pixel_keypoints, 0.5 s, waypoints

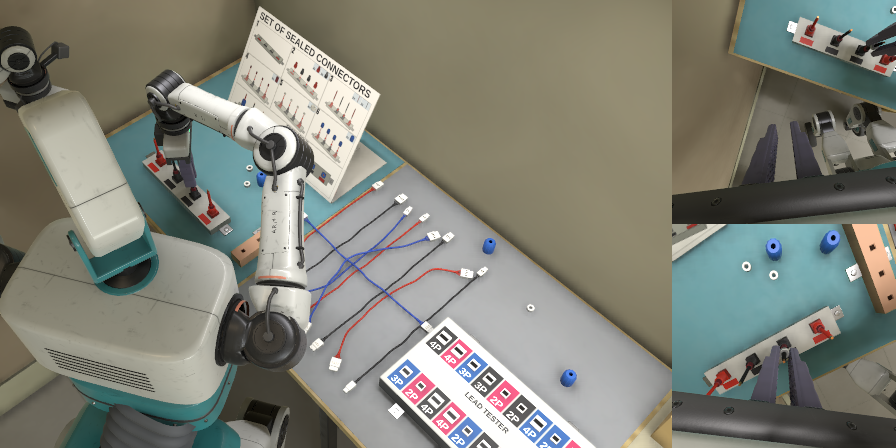R -318 -101 1547, 0 58 81, 9 81 -58, 14. L -550 -149 1428, 0 58 81, 94 29 -20, 20. Base. Camera 1278, 0 -59 -81

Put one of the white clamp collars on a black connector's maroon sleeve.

R345382510356430508355444510 L208324501236392500219384500 B500500500
